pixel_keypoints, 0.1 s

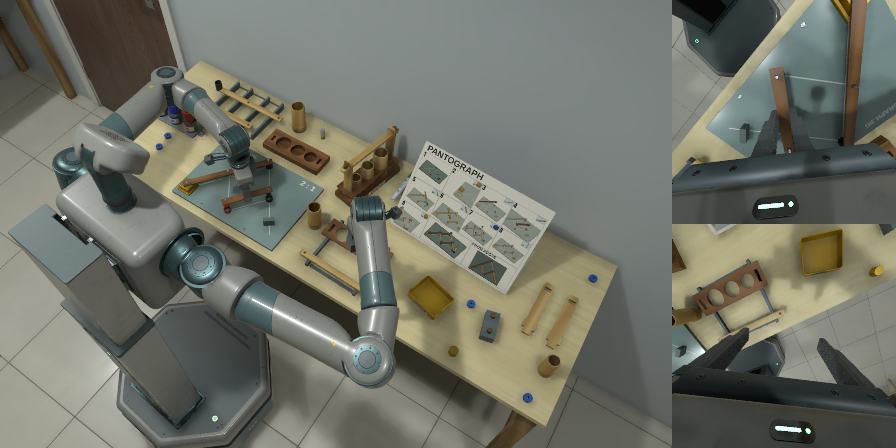R 72 114 1523, 0 55 83, 37 78 -51, 128. L -287 -94 1824, 0 55 84, -34 -79 52, 21. Base. Camera 1534, 0 -55 -83

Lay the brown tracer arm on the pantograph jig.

R528527500 L405421501410453498411459503 B500500500
